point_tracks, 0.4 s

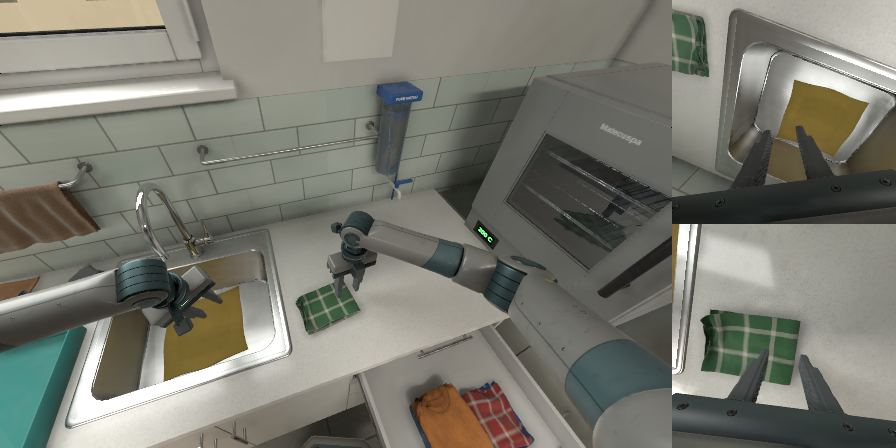R 34 201 799, -7 73 68, 91 -24 35, 49. L -333 216 685, 0 44 90, -68 66 -32, 39. Base. Head 3 45. Camera 1668, 0 -71 -71
0: (350.3, 264.2, 0.716)
1: (335.8, 292.2, 0.786)
2: (355.9, 284.8, 0.811)
10: (184.7, 296.8, 0.577)
11: (198.9, 314.0, 0.675)
12: (217.8, 296.9, 0.694)
base: (0.000, 0.000, 0.000)
head: (0.054, 0.784)

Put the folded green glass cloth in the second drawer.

0: (351.7, 264.7, 0.721)
1: (337.6, 292.3, 0.791)
2: (356.6, 285.3, 0.814)
10: (184.6, 296.9, 0.577)
11: (198.8, 314.0, 0.675)
12: (217.7, 296.9, 0.694)
